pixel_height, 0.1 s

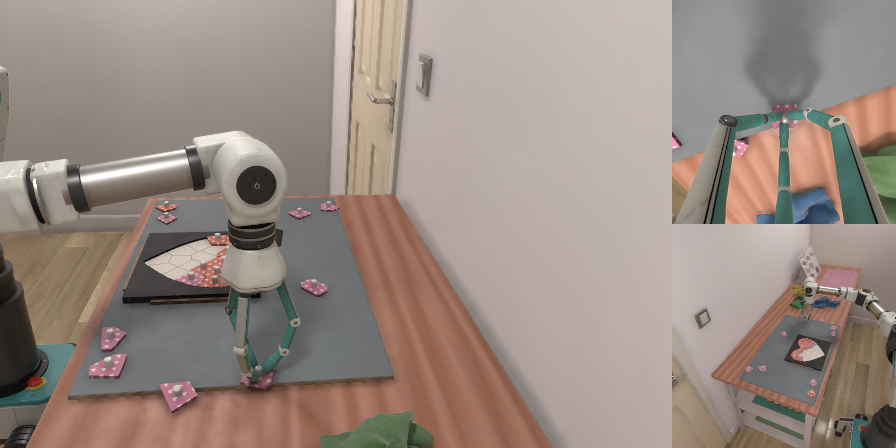R -94 508 604, 1 100 0, 72 -1 -69, 9, tips 0 -10 200, 10 6 200, -10 6 200. Base. Camera 535, 2 42 91, 100 -4 0

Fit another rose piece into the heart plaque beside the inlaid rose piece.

R257366028500500500491t500508497i491495496m510494496 B500500500
